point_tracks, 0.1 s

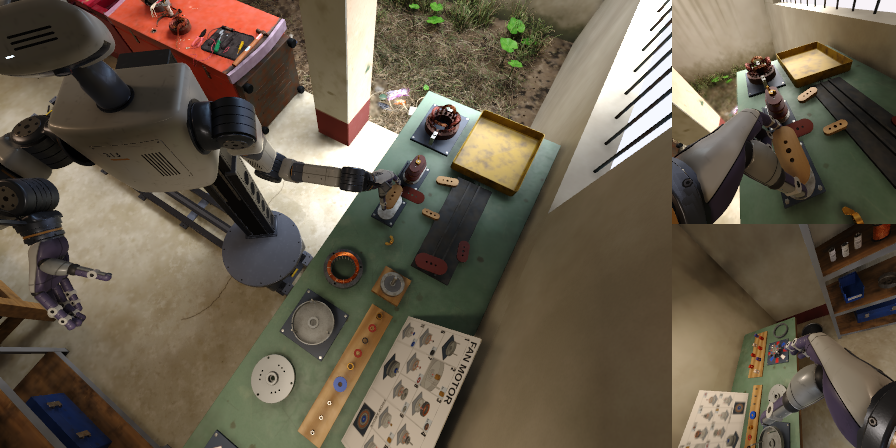R -486 148 600, 79 58 19, -60 80 5, 96, tips 15 -12 123, 21 106 124, 4 106 125, -13 107 122, -28 104 102. L 194 -102 1076, 41 56 73, -54 79 -30, 66, tips 15 9 124, 15 -101 125, 6 -45 63, -10 -43 56, -22 -42 51. Base. Camera 1082, -5 -38 -92
0: (26.7, 264.6, 0.578)
1: (103.3, 275.4, 0.597)
2: (70.2, 321.9, 0.603)
3: (0.015, -0.012, 0.123)
4: (0.021, 0.106, 0.124)
5: (0.004, 0.106, 0.125)
6: (-0.013, 0.107, 0.122)
7: (-0.028, 0.104, 0.102)
10: (380.2, 170.6, 0.989)
11: (384.4, 203.3, 1.063)
12: (396.3, 184.6, 1.089)
13: (0.015, 0.009, 0.124)
14: (0.015, -0.101, 0.125)
15: (0.006, -0.045, 0.063)
16: (-0.010, -0.043, 0.056)
17: (-0.022, -0.042, 0.051)
base: (0.000, 0.000, 0.000)

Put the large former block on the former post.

0: (26.6, 264.6, 0.577)
1: (103.2, 275.4, 0.597)
2: (70.1, 322.0, 0.603)
10: (379.8, 173.1, 1.003)
11: (385.0, 203.6, 1.080)
12: (394.7, 188.3, 1.101)
13: (0.016, -0.021, 0.127)
14: (0.016, -0.073, 0.127)
15: (0.007, -0.045, 0.063)
16: (-0.010, -0.042, 0.056)
